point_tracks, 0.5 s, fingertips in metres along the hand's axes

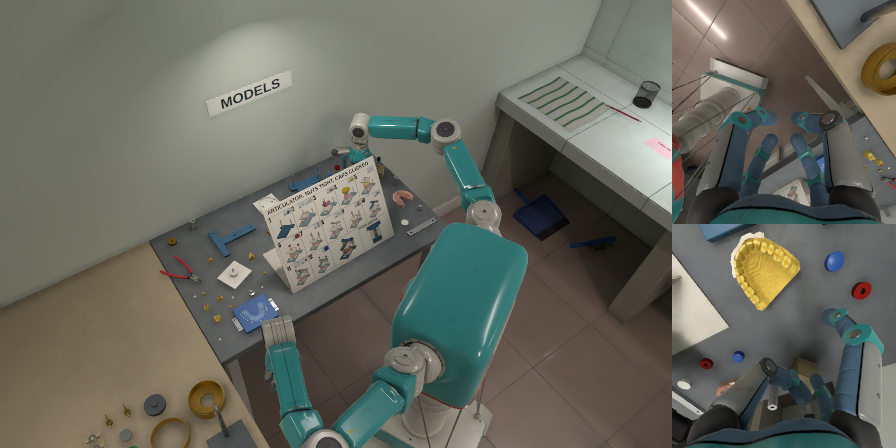R 81 -192 1995, -1 65 76, 57 -62 54, 19, tips 0 23 85, 58 0 123, 0 56 123, -58 0 123. L -133 384 1388, -1 65 76, -81 44 -39, 26, tips 0 20 123, 20 0 123, 0 -20 123, -20 0 123. Base. Camera 1474, 2 -64 -77
0: (358.3, 146.2, 1.904)
1: (353.9, 173.9, 1.984)
2: (359.8, 167.8, 2.006)
3 thumb: (0.000, 0.023, 0.085)
4 index: (0.058, 0.000, 0.123)
5 middle: (0.000, 0.056, 0.123)
6 ring: (-0.058, 0.000, 0.123)
10: (280.2, 351.0, 1.296)
11: (275.6, 377.8, 1.379)
12: (290.9, 367.9, 1.397)
13 thumb: (0.000, 0.020, 0.123)
14 index: (0.020, 0.000, 0.123)
15 middle: (0.000, -0.020, 0.123)
16 ring: (-0.020, 0.000, 0.123)
base: (0.000, 0.000, 0.000)

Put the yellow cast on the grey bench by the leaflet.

0: (372.1, 147.8, 1.898)
1: (367.0, 175.4, 1.980)
2: (373.3, 169.3, 2.001)
3 thumb: (0.000, 0.022, 0.083)
10: (281.3, 354.3, 1.290)
11: (276.6, 381.2, 1.372)
12: (291.9, 370.9, 1.391)
base: (0.029, -0.002, 0.053)
